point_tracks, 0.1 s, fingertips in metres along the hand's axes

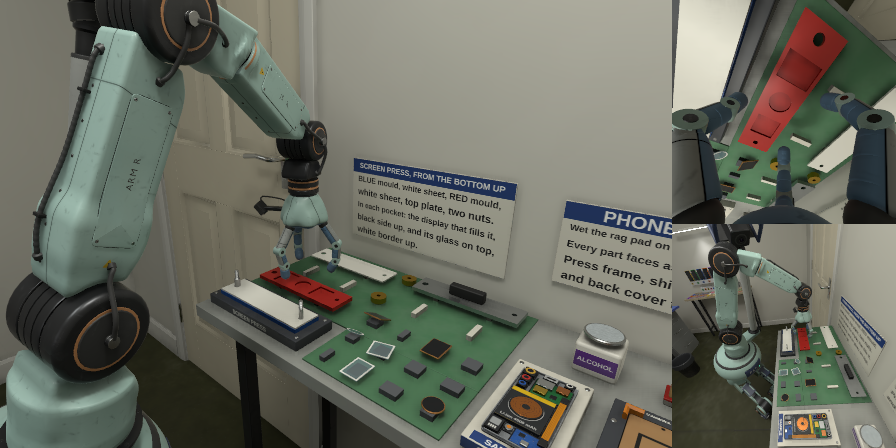R -63 81 881, 0 95 32, 67 -24 70, 90, tips 0 -54 146, 46 27 146, -46 26 146. Base. Camera 422, 0 -94 -33
0: (302.9, 206.5, 0.842)
1: (284.3, 271.4, 0.842)
2: (322.9, 254.7, 0.920)
3 thumb: (0.000, -0.054, 0.146)
4 index: (0.046, 0.027, 0.146)
5 middle: (-0.046, 0.026, 0.146)
base: (0.000, 0.000, 0.000)

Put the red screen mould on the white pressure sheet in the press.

0: (304.9, 206.0, 0.845)
1: (286.5, 270.6, 0.846)
2: (324.9, 253.6, 0.924)
